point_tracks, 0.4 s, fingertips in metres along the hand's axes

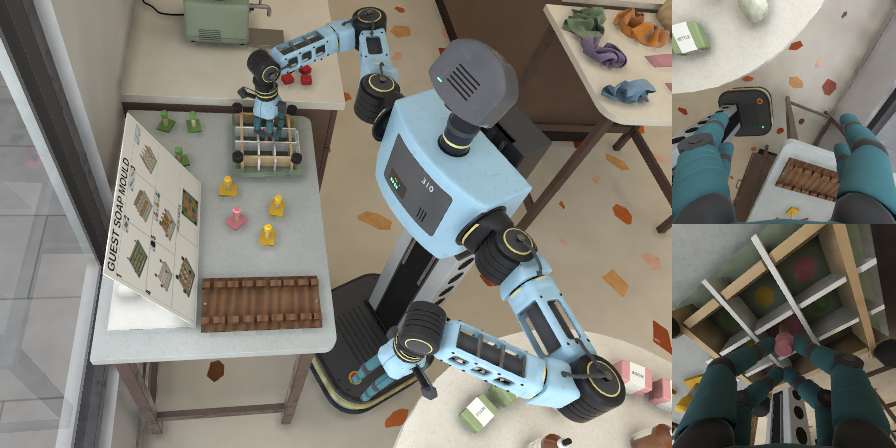R -184 -261 1491, -1 60 80, 42 -72 55, 14, tips 18 -14 130, 19 16 131, -19 5 130, -19 -6 130. L 106 293 1026, -16 56 81, -87 30 -38, 112, tips 19 66 131, 19 -66 131, -19 -66 131, -19 66 131. Base. Camera 2031, 16 -56 -81
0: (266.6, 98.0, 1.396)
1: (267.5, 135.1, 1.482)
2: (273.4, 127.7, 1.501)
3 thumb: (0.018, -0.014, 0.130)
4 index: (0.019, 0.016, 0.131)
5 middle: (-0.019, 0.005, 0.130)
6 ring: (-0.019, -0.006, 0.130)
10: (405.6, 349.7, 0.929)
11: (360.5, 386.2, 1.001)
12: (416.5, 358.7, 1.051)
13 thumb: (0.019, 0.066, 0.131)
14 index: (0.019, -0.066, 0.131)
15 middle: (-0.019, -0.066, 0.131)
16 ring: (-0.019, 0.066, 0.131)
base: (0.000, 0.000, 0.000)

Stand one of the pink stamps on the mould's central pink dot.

0: (266.8, 97.9, 1.397)
1: (267.4, 135.3, 1.482)
2: (273.7, 127.4, 1.502)
3 thumb: (0.018, -0.017, 0.130)
4 index: (0.019, 0.018, 0.131)
5 middle: (-0.019, 0.007, 0.131)
6 ring: (-0.019, -0.008, 0.130)
10: (405.7, 349.8, 0.928)
11: (360.6, 386.2, 1.001)
12: (416.6, 358.7, 1.051)
base: (0.000, 0.000, 0.001)
